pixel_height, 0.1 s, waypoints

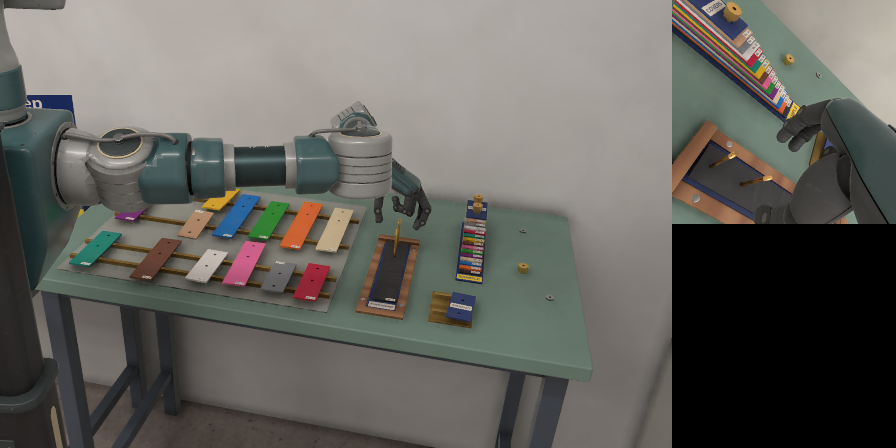R 159 676 1272, -1 100 -6, 98 0 -19, 62, tips 15 8 125, 23 86 125, 6 85 126, -10 40 66, -21 39 60. Base. Camera 768, 2 48 88, 100 -4 0

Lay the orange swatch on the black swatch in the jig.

R398218093501501499497t500502500i500497500m500497500r500500500l501500500 B500499500
